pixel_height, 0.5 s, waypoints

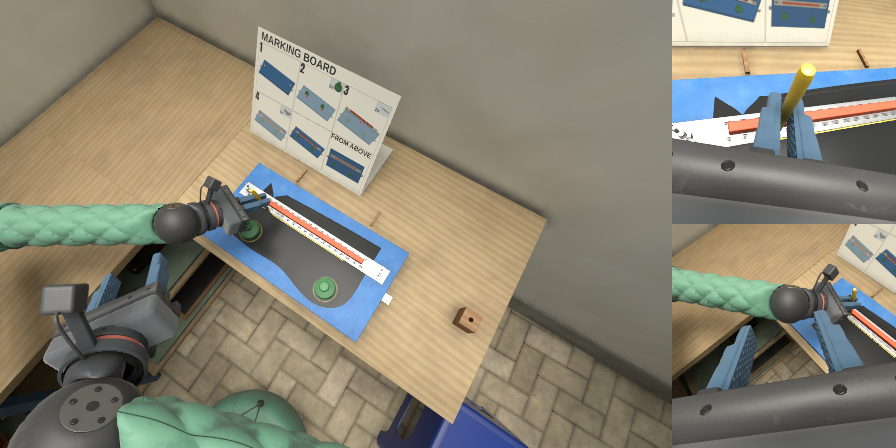R -277 400 79, -35 57 74, 90 -1 43, 55. L -202 702 326, 70 51 49, 59 -2 -81, 8. Camera 820, -2 94 35, 100 2 0

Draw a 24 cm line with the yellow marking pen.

R135273421 L284206155500512504492
